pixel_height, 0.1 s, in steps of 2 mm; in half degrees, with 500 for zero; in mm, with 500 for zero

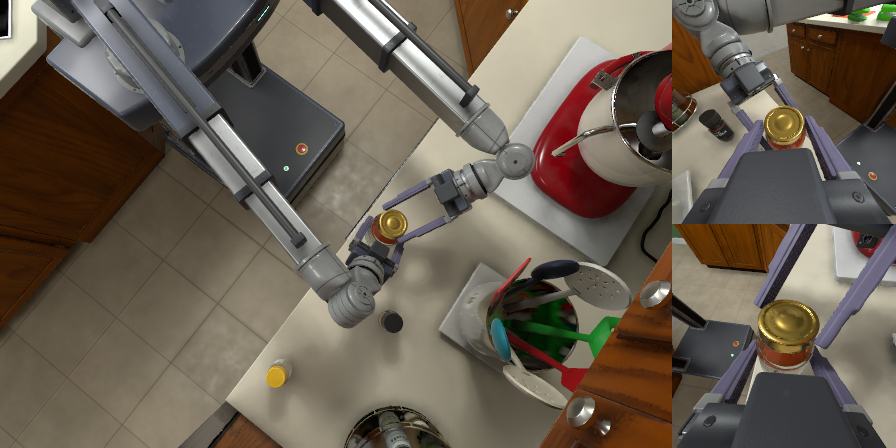R 102 899 130, 32 72 61, 84 8 -53, 69. L 119 838 141, -80 47 -37, -39 6 92, 61. Camera 1887, 0 99 16, 100 0 0

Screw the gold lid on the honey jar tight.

R384231494500501500490 L405216524499500500518
